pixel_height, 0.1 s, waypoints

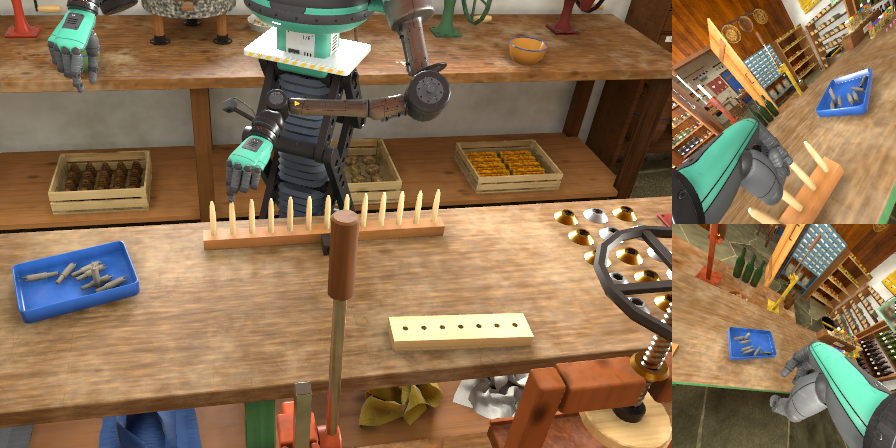R -478 583 1248, 0 100 0, -22 0 -98, 19, tips 15 23 125, 15 70 125, 6 44 74, -10 41 66, -21 39 59. L -176 788 1156, -20 93 -30, 29 34 89, 0, tips 21 -44 81, 17 -47 124, 6 -44 74, -10 -41 67, -22 -38 60. Base. Camera 913, 3 59 81, 100 -6 0

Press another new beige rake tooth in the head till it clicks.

R084081329500500500501t500500500i500500501m500500499r500501500l500500500 L232198119502500497500t500500500i499499501m500500500r500500500l500500500 B500500500
